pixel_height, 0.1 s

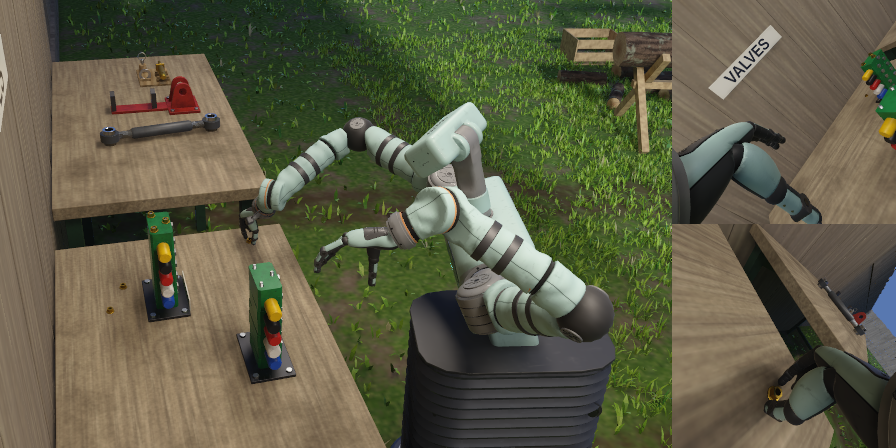R -193 1145 1854, 0 100 0, -64 0 77, 13, tips 12 21 104, 13 58 105, 5 36 63. L 48 758 1123, -33 94 -2, 94 33 4, 81, tips 13 11 103, 20 -88 105, 5 -90 105. Base. Camera 1157, 2 51 86, 100 -4 0

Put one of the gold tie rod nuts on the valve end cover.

R248237012500500500494t500505500i500496500m500501499 L345272400t500500500i500498499m500500500 B500500500
